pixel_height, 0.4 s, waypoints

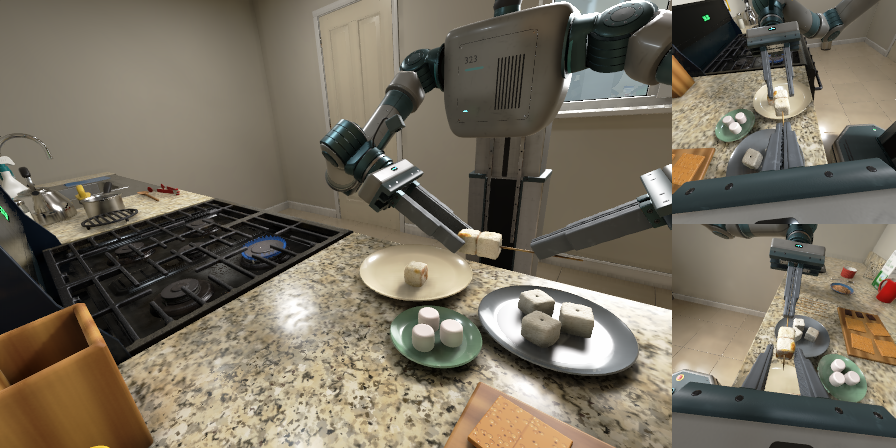R 175 218 447, 65 58 -49, -60 0 -80, 39. L 265 212 377, -65 57 50, 60 0 80, 2. Camera 308, -4 36 93, 99 11 0

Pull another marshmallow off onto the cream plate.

R463237090500500500494 L543245097500500500498
